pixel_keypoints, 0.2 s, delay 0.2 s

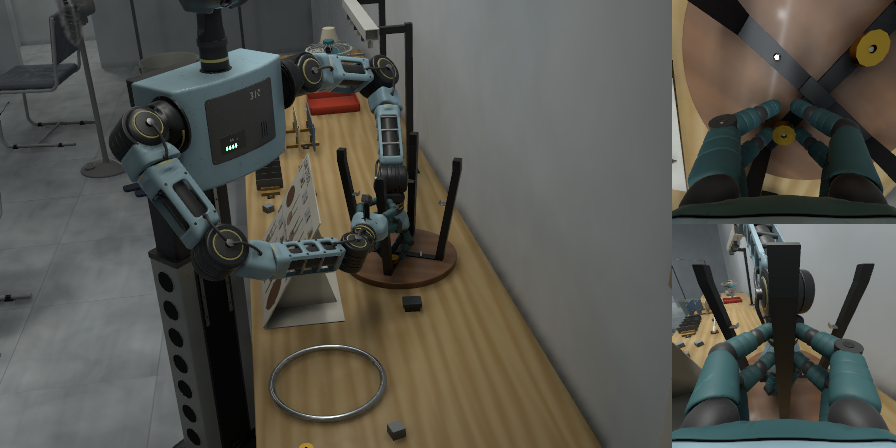R 111 -35 1821, 35 -44 83, 94 11 -34, 15, tips 19 -15 131, 19 16 130, -19 16 130, -19 -16 130. L 143 76 1986, 2 85 53, 94 -20 28, 8, tips 19 14 130, 19 -11 128, -19 -19 131, -19 19 131. Base. Camera 1025, -5 -89 -46

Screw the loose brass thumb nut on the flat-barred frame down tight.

R529510500541476499549477501t500509497i500488495m500486494r500512496 L557484500563544493558541503t500493497i500511495m500520492r500479492 B500500500
